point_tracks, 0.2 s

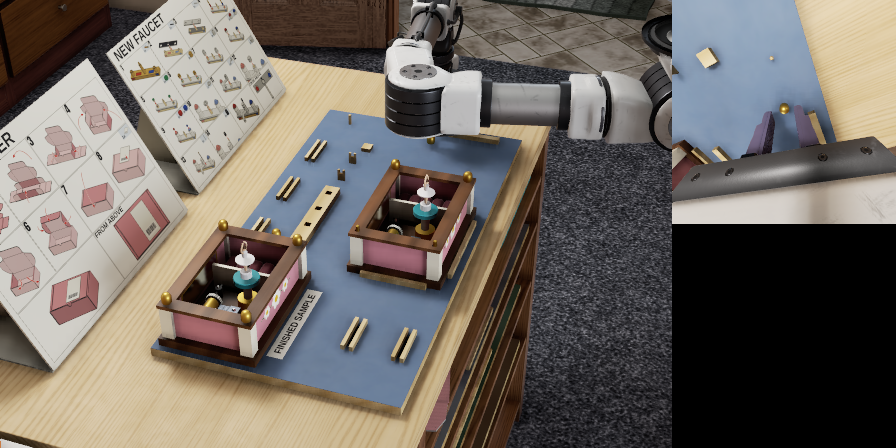R 171 -177 2007, 2 82 57, 52 -50 70, 29. Base. Camera 1060, -2 -82 -57
0: (432.2, 63.5, 1.938)
1: (424.0, 129.9, 1.990)
2: (436.4, 118.1, 2.023)
base: (0.000, 0.000, 0.000)

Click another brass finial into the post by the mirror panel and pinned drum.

0: (432.7, 66.9, 1.943)
1: (424.5, 133.1, 1.994)
2: (436.9, 121.3, 2.028)
